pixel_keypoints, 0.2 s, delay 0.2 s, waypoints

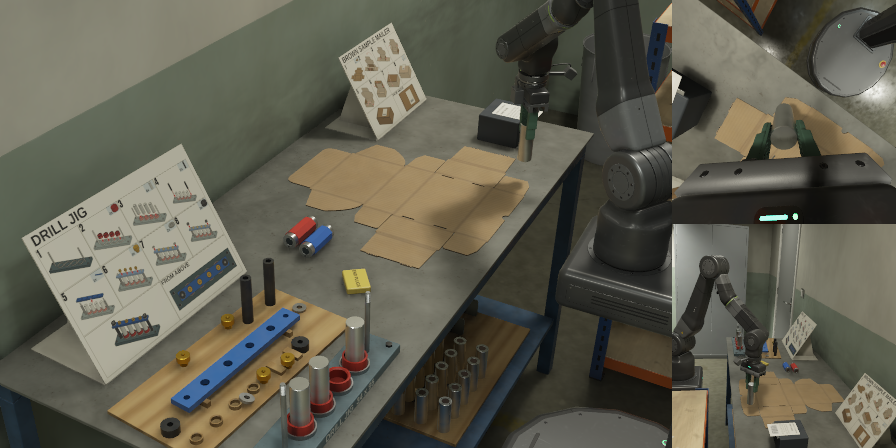R 455 -223 2267, 1 85 53, 17 52 -84, 33. Base. Camera 1147, 0 -85 -53

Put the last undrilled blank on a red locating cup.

R655283435649351435652364439 B500499500
